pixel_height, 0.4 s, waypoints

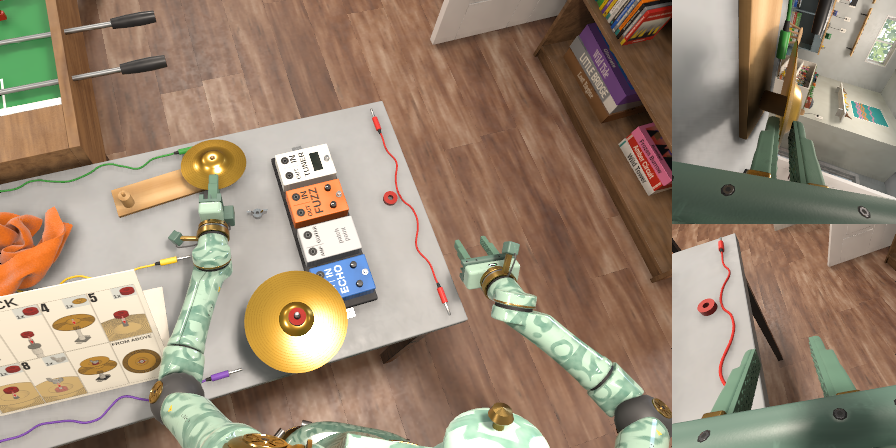R 399 1130 411, -14 57 81, 98 -1 18, 50. L -180 1153 550, -9 21 97, -4 -98 21, 11. Base. Camera 1204, 8 93 37, 100 -8 0

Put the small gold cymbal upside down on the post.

R470243074 L213181054501499501489 B500500500
